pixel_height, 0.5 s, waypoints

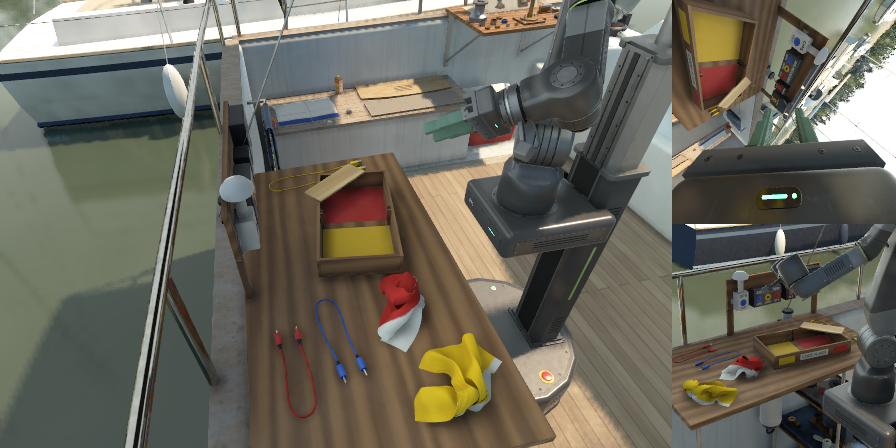R 164 388 688, -84 46 29, -54 -68 -49, 32. Base. Camera 765, -4 66 75, 100 5 0

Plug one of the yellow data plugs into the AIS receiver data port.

R404133354463554509500 B500500500
